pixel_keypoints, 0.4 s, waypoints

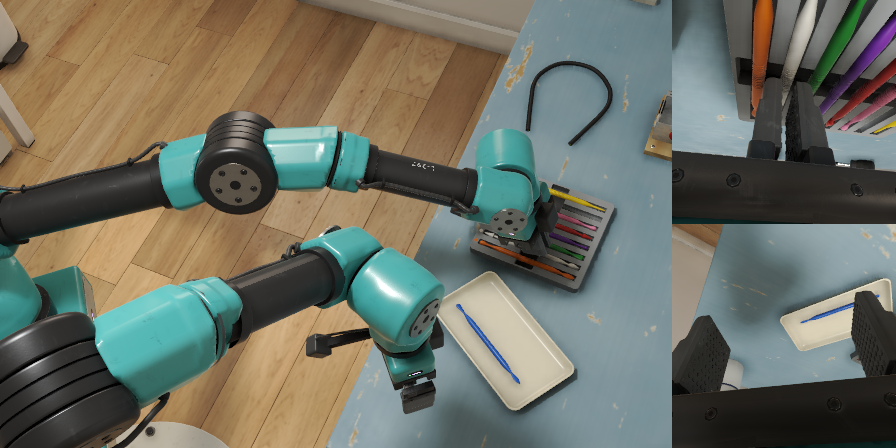R 87 180 1103, 10 53 84, -28 -80 53, 94. L 317 31 1378, 39 62 68, 47 -77 43, 8. Camera 1249, -10 -53 -84

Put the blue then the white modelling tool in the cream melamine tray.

R563649500 L678462507700521508693545506
